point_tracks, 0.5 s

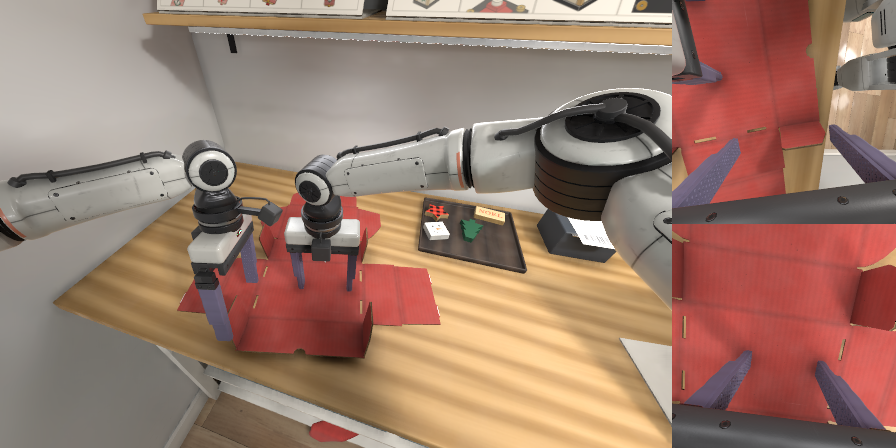R -23 126 574, 0 74 67, 100 4 -4, 92. L -179 145 495, -2 87 49, -5 49 -87, 128. Base. Head 0 42. Camera 492, 0 -74 -67
0: (322.6, 243.0, 0.493)
1: (298.7, 280.3, 0.576)
2: (350.3, 282.8, 0.571)
10: (226.7, 247.5, 0.436)
11: (221.8, 334.8, 0.431)
12: (251.4, 274.6, 0.560)
base: (0.000, 0.000, 0.000)
head: (0.000, 0.732)

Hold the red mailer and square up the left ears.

0: (323.4, 246.9, 0.501)
1: (299.6, 283.3, 0.583)
2: (350.5, 285.8, 0.579)
10: (218.0, 230.5, 0.404)
11: (227.5, 309.4, 0.447)
12: (250.4, 239.0, 0.543)
head: (0.003, 0.731)
